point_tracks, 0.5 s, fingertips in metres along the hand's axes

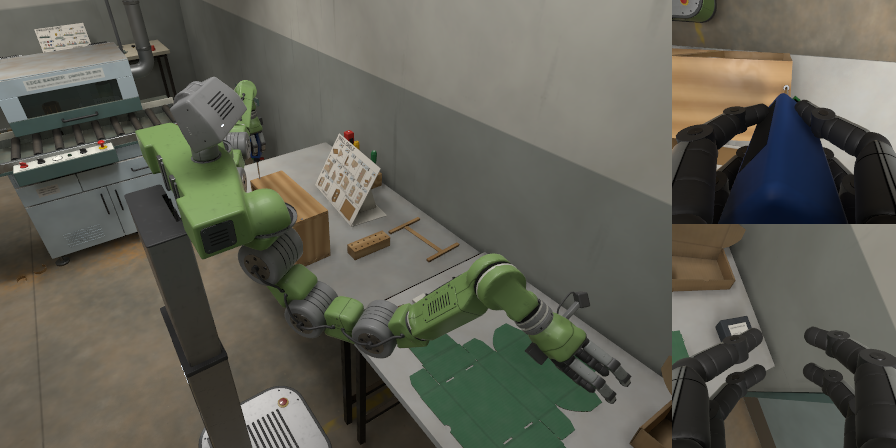R 455 268 753, 73 68 0, 4 -5 -100, 35, tips 19 -25 146, 18 26 147, -18 25 147, -18 -25 146. L -339 -315 1889, 6 80 59, -55 -46 69, 19, tips 23 15 144, 18 -20 145, -18 -13 144, -18 16 144. Base. Camera 1211, -4 -81 -59
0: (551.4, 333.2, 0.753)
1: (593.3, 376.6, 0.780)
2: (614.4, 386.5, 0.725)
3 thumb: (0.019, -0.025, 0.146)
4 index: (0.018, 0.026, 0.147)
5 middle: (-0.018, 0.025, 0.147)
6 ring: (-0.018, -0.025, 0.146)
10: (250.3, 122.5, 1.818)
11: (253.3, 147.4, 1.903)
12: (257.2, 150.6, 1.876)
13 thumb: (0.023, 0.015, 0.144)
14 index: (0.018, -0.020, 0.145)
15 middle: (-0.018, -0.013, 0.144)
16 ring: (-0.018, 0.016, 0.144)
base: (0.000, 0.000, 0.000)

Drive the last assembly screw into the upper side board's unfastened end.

0: (551.2, 332.8, 0.754)
1: (593.2, 376.1, 0.781)
2: (614.2, 386.0, 0.726)
10: (250.9, 126.0, 1.827)
11: (254.6, 151.3, 1.905)
12: (256.8, 153.4, 1.888)
13 thumb: (0.017, -0.015, 0.125)
14 index: (0.018, 0.028, 0.112)
15 middle: (-0.018, 0.028, 0.113)
16 ring: (-0.018, -0.027, 0.112)
